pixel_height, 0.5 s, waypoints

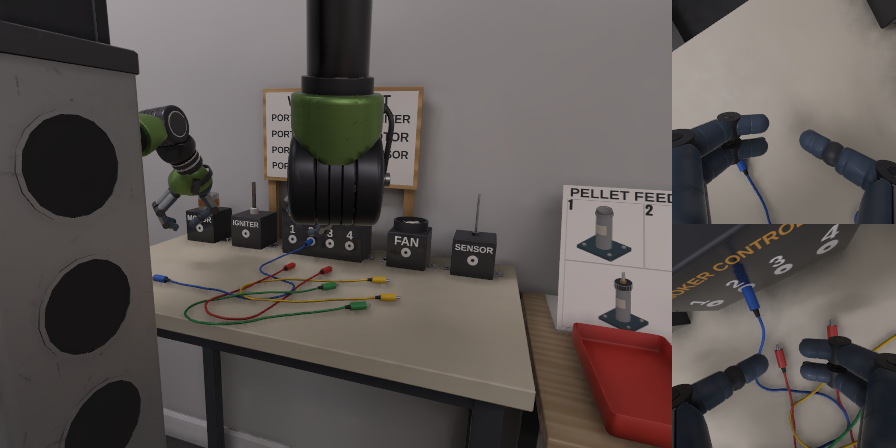R -59 224 900, -2 96 28, 79 18 -59, 26, tips 0 -22 130, 12 21 130, -12 21 131. L -337 222 903, -27 94 19, 80 11 59, 26, tips 0 22 130, 12 -21 131, -12 -21 131. Base. Camera 312, 0 22 97, 100 -2 0

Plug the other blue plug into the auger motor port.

R316246083526533516499t500500500i500500500m500501500 L170257052490464484501t500501500i500499500m500499500
